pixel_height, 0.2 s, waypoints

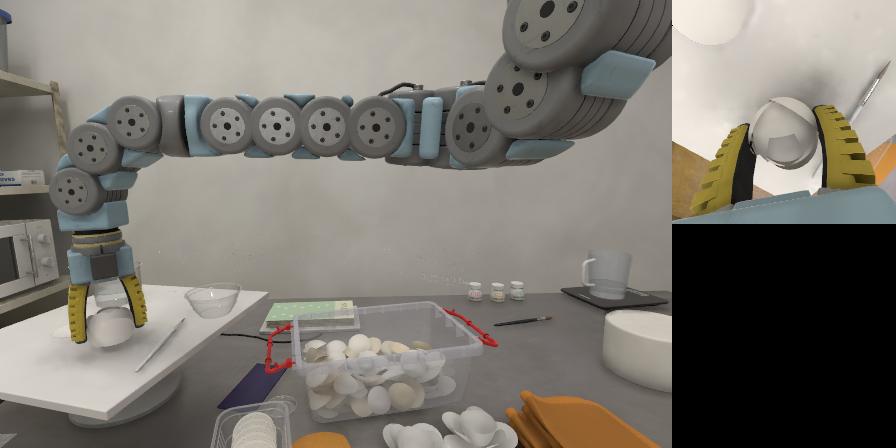R -371 229 518, 0 100 0, 77 0 63, 61. Base. Camera 410, -1 14 99, 100 4 0

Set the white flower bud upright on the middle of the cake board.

R112316191500500500497 B500500500
